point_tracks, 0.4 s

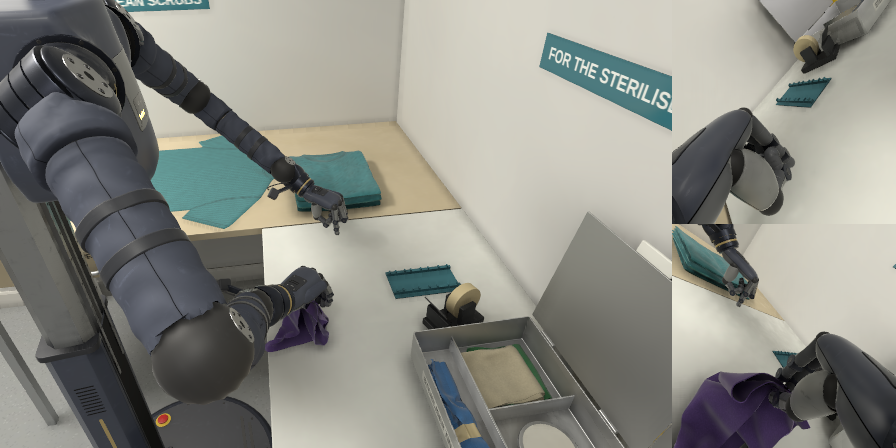R -51 158 941, 26 52 81, 49 -80 36, 1, tips 16 34 125, 22 51 126, 4 50 126, -13 47 122, -28 49 109. L 1 19 1234, 32 86 40, -85 7 53, 0, tips 21 -45 81, 17 -48 125, 6 -44 74, -10 -40 67, -22 -39 60. Base. Camera 1611, -1 -83 -56
0: (291.4, 273.3, 0.844)
1: (308.4, 302.0, 0.938)
2: (313.4, 293.6, 0.945)
3: (0.016, 0.034, 0.125)
4: (0.022, 0.051, 0.126)
5: (0.004, 0.050, 0.126)
6: (-0.013, 0.047, 0.122)
7: (-0.028, 0.049, 0.109)
10: (321.0, 191.2, 1.186)
11: (332.2, 229.9, 1.239)
12: (338.3, 229.5, 1.229)
13: (0.021, -0.045, 0.081)
14: (0.017, -0.048, 0.125)
15: (0.006, -0.044, 0.074)
16: (-0.010, -0.040, 0.067)
17: (-0.022, -0.039, 0.060)
base: (0.000, 0.000, 0.000)

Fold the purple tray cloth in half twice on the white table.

0: (281.9, 273.3, 0.848)
1: (301.2, 302.5, 0.939)
2: (306.5, 294.6, 0.946)
3: (0.016, 0.047, 0.121)
4: (0.021, 0.043, 0.123)
5: (0.004, 0.045, 0.124)
7: (-0.028, 0.050, 0.109)
10: (321.0, 191.2, 1.186)
11: (332.2, 229.9, 1.239)
12: (338.3, 229.4, 1.229)
15: (0.006, -0.044, 0.075)
